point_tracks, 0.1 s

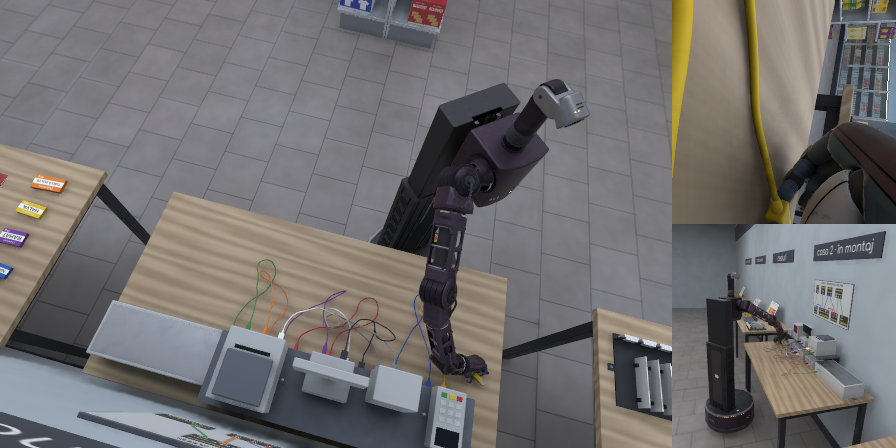R 478 513 1348, 40 82 41, 78 -54 32, 9, tips 14 19 91, 16 46 92, 5 37 62, -8 34 56, -18 33 50. Base. Camera 2210, 6 -43 -90
0: (467.0, 350.4, 1.299)
1: (473.6, 377.8, 1.343)
2: (479.4, 372.1, 1.352)
3: (0.014, 0.019, 0.091)
4: (0.016, 0.046, 0.092)
5: (0.005, 0.037, 0.062)
6: (-0.008, 0.034, 0.056)
7: (-0.018, 0.033, 0.050)
base: (0.000, 0.000, 0.000)

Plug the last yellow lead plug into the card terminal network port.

0: (466.9, 350.5, 1.299)
1: (474.4, 376.9, 1.345)
2: (478.4, 373.0, 1.351)
3: (0.015, 0.034, 0.085)
4: (0.018, 0.035, 0.084)
5: (0.005, 0.037, 0.060)
6: (-0.008, 0.034, 0.053)
7: (-0.018, 0.033, 0.048)
